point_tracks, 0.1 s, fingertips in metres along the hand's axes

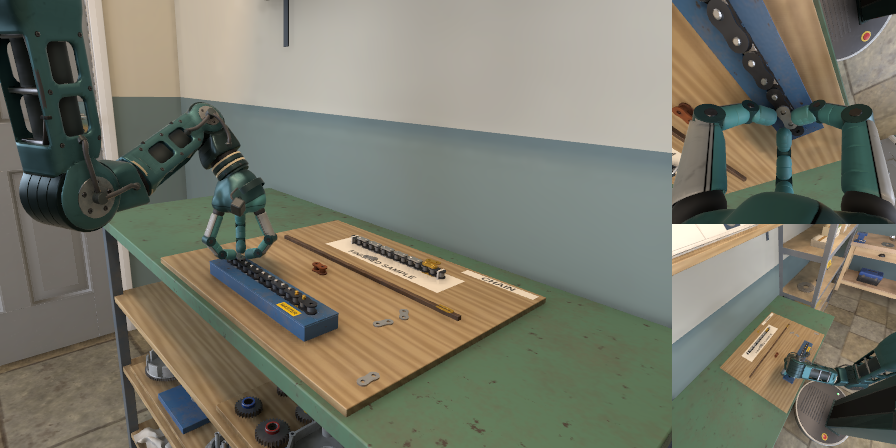R -174 61 837, -3 96 29, -94 -13 31, 19, tips 0 -18 136, 16 9 136, -15 9 136. Base. Camera 368, 3 -95 -30
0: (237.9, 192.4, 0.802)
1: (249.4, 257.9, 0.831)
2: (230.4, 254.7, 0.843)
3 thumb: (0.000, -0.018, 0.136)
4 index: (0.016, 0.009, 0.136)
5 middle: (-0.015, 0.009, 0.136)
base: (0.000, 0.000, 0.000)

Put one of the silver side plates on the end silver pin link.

0: (237.9, 193.8, 0.802)
1: (245.7, 258.5, 0.834)
2: (234.0, 256.5, 0.841)
3 thumb: (0.000, -0.016, 0.134)
4 index: (0.011, 0.006, 0.132)
5 middle: (-0.011, 0.007, 0.134)
